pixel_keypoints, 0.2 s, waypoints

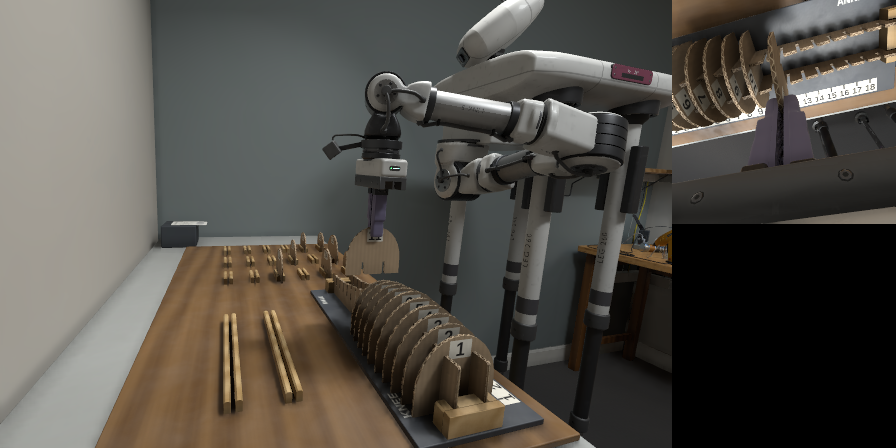R 69 9 595, -5 99 16, -30 -17 94, 3. Base. Camera 286, 5 -99 -16

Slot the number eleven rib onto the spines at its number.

R549410473546517477541515469 B500500500
